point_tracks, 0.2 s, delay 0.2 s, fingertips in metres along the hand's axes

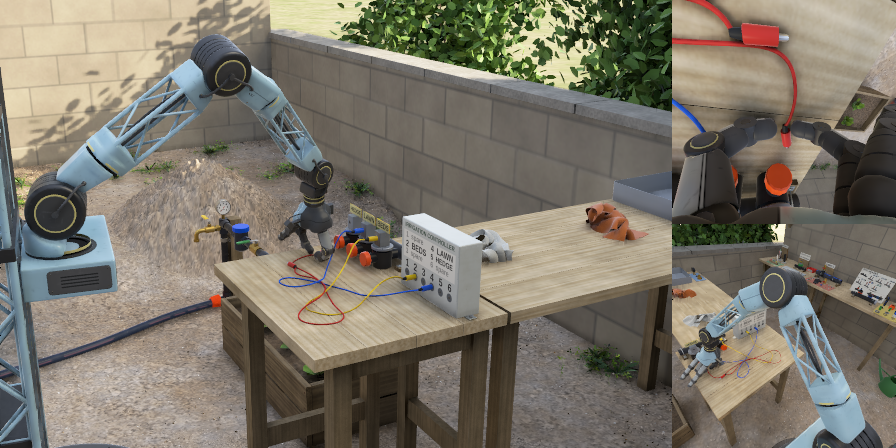R -63 90 2471, -1 86 52, -61 -41 68, 16, tips 0 -21 157, 30 124 157, 0 19 160, -30 125 157. Camera 883, 0 -95 -32
0: (313.1, 218.5, 2.409)
1: (316.9, 256.5, 2.459)
2: (309.6, 251.1, 2.483)
3 thumb: (0.000, -0.021, 0.157)
4 index: (0.030, 0.124, 0.157)
5 middle: (0.000, 0.019, 0.160)
6 ring: (-0.030, 0.125, 0.157)

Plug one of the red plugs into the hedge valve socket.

0: (312.3, 217.0, 2.409)
1: (317.4, 254.9, 2.459)
2: (308.7, 250.2, 2.481)
3 thumb: (0.000, -0.020, 0.158)
4 index: (0.030, 0.126, 0.157)
5 middle: (0.000, 0.018, 0.160)
6 ring: (-0.030, 0.125, 0.156)
